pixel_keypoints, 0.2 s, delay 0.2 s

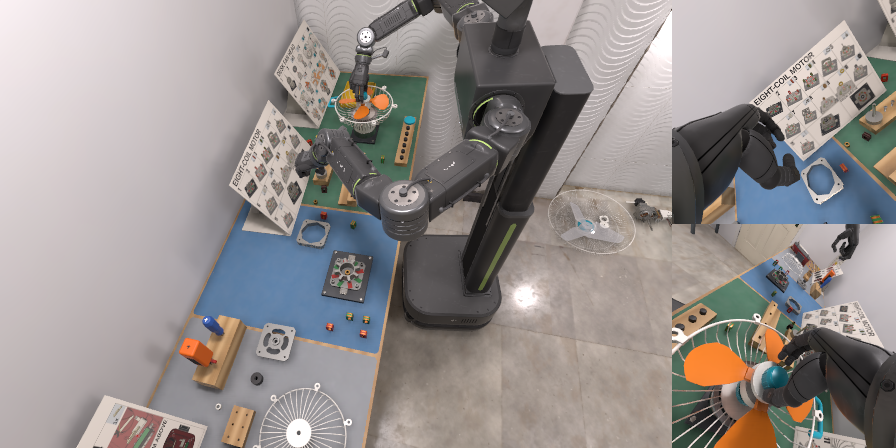R 105 -504 1467, 9 56 82, -37 78 -50, 44, tips 14 11 105, 20 67 105, 6 67 105, -8 33 55, -18 33 50. L -71 -153 1109, 13 45 88, 94 22 -25, 12, tips 14 -22 90, 15 -56 92, 5 -37 62, -8 -34 55, -18 -34 49. Base. Camera 1127, -9 -57 -82

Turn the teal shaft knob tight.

R524266501527303497524312504t500521496i499490499m499491498r500500498l500500498 L467384500478423501471420499t500500500i500500500m500500500r500500500l500500500 B500500500
